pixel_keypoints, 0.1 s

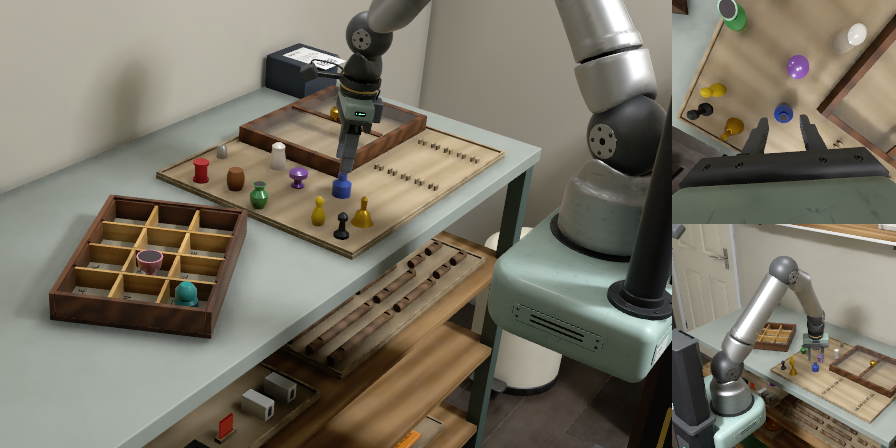R 15 -113 1811, -17 87 46, -10 -48 87, 44. Camera 834, 8 -88 -47

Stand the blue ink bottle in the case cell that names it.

R520312502510419502506395502
